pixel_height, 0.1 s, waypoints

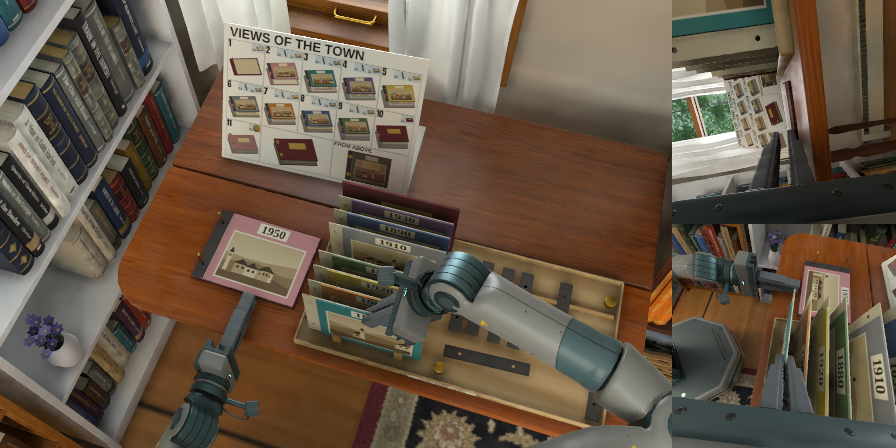R 11 1157 470, -48 87 16, 30 0 95, 4. L -228 1281 558, 30 6 95, -3 100 -6, 12. Base. Camera 1305, -4 87 49, 100 4 0

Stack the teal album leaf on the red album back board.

R371310178500501500496 L247301024501500499500 B500500500
